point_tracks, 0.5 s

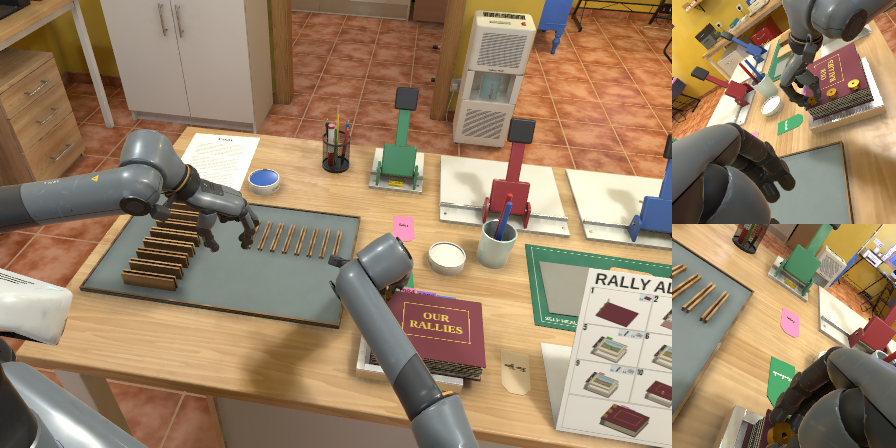R 97 139 1032, -3 76 65, 36 -59 72, 16, tips 16 31 123, 25 62 125, 6 64 124, -13 41 58. L -196 33 939, -3 75 66, -94 20 -27, 37, tips 16 -20 123, 26 -74 125, 6 -73 124, -13 -40 66. Base. Camera 870, 3 -76 -65
0: (389.2, 248.4, 0.954)
1: (380.4, 298.1, 1.019)
2: (385.7, 285.9, 1.045)
3: (0.016, 0.031, 0.123)
4: (0.025, 0.062, 0.125)
5: (0.006, 0.064, 0.124)
6: (-0.013, 0.041, 0.058)
10: (220.6, 189.2, 0.860)
11: (212.7, 244.3, 0.931)
12: (243.6, 237.9, 0.947)
13: (0.016, -0.020, 0.123)
14: (0.026, -0.074, 0.125)
15: (0.006, -0.073, 0.124)
16: (-0.013, -0.040, 0.066)
base: (0.000, 0.000, 0.000)

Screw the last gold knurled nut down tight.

0: (388.7, 246.5, 0.955)
1: (374.0, 291.2, 1.029)
2: (391.6, 288.9, 1.036)
3: (0.016, 0.030, 0.123)
5: (0.006, 0.065, 0.124)
6: (-0.013, 0.040, 0.059)
10: (220.3, 189.2, 0.859)
11: (212.4, 244.3, 0.931)
12: (243.3, 237.9, 0.946)
13: (0.017, -0.020, 0.123)
14: (0.026, -0.073, 0.125)
15: (0.006, -0.073, 0.125)
16: (-0.013, -0.041, 0.066)
